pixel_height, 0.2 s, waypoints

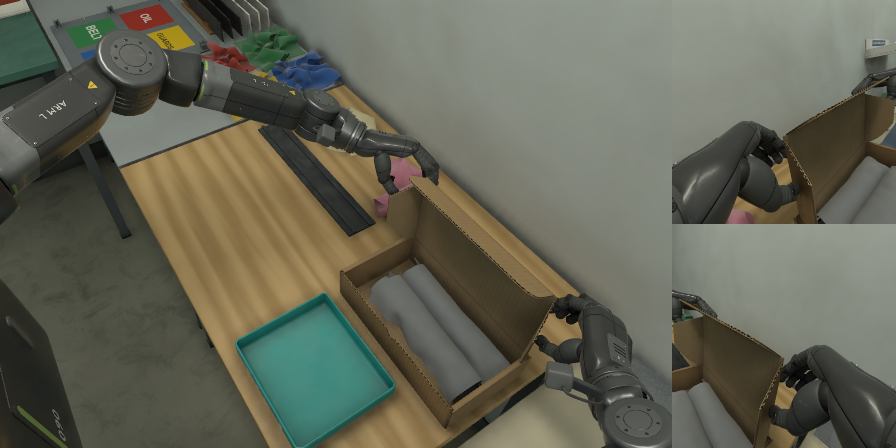R 307 653 372, -25 78 58, 50 -41 76, 33, tips 14 23 124, 21 71 126, 4 71 125, -13 72 122, -28 73 110. L 140 652 634, 42 77 -47, -90 41 -14, 34, tips 15 -22 124, 21 -71 126, 4 -71 126, -12 -72 122, -27 -74 109. Base. Camera 841, 0 76 65, 100 0 0

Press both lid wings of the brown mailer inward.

R544322187500500500501t500500500i500500500m500500500r500500500l500500500 L417197188500500500499t500500500i500500500m500500500r500500500l500500500 B500500500
